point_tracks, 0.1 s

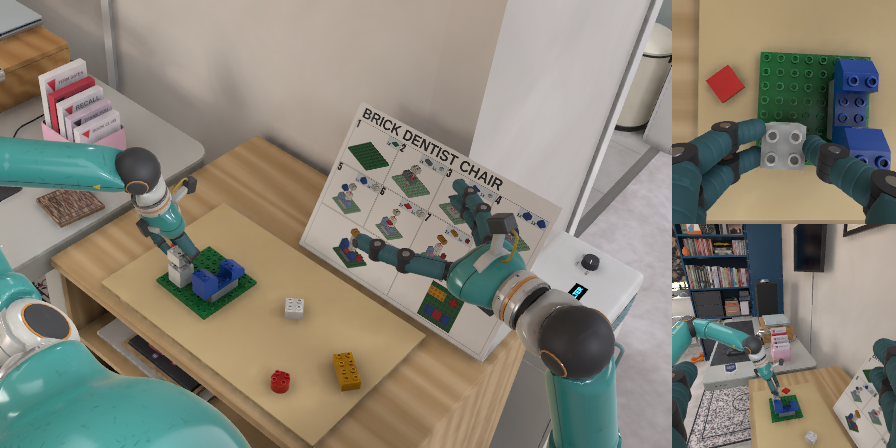R 92 -5 977, -62 -52 59, 79 -38 49, 126, tips 0 -75 146, 12 74 147, -12 74 147. L -273 47 1490, 13 54 83, 74 50 -44, 25, tips 0 21 144, 12 -21 146, -12 -21 146. Base. Camera 1140, 9 -74 -67
0: (491.3, 276.7, 0.906)
1: (366.3, 243.2, 0.941)
2: (460.9, 195.6, 1.013)
3: (0.000, -0.075, 0.146)
4: (0.012, 0.074, 0.147)
5: (-0.012, 0.074, 0.147)
10: (158.3, 211.7, 1.391)
11: (187.4, 256.6, 1.480)
12: (170.4, 243.2, 1.500)
13: (0.000, 0.021, 0.144)
14: (0.012, -0.021, 0.146)
15: (-0.012, -0.021, 0.146)
base: (0.000, 0.000, 0.000)

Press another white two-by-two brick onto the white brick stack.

0: (491.4, 276.7, 0.905)
1: (366.4, 243.2, 0.941)
2: (461.0, 195.6, 1.012)
10: (158.5, 216.3, 1.391)
11: (185.0, 257.4, 1.485)
12: (173.5, 248.3, 1.498)
13: (0.000, -0.006, 0.131)
14: (0.012, 0.000, 0.137)
15: (-0.012, 0.002, 0.137)
